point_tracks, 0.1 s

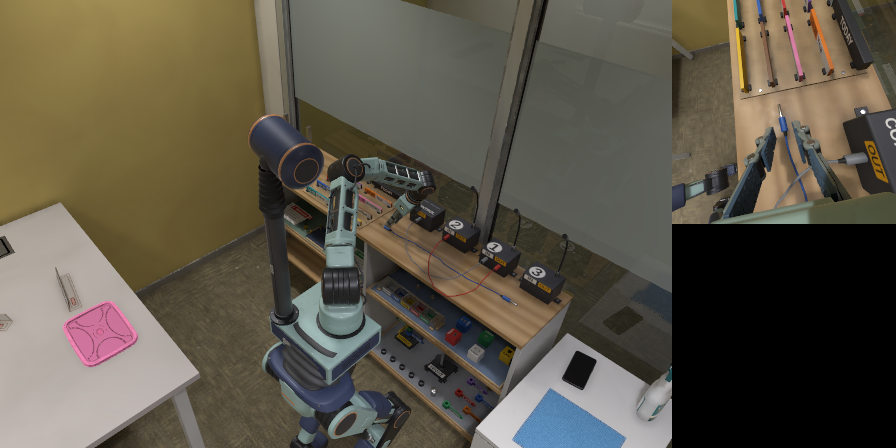R 225 -11 2052, -31 47 82, 70 -47 54, 31. Base. Camera 1351, -1 -77 -63
0: (405.0, 204.9, 1.954)
1: (387.9, 223.2, 2.039)
2: (396.2, 217.2, 2.066)
base: (0.000, 0.000, 0.000)

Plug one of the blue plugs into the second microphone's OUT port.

0: (402.2, 208.6, 1.970)
1: (385.4, 226.3, 2.056)
2: (393.7, 220.3, 2.083)
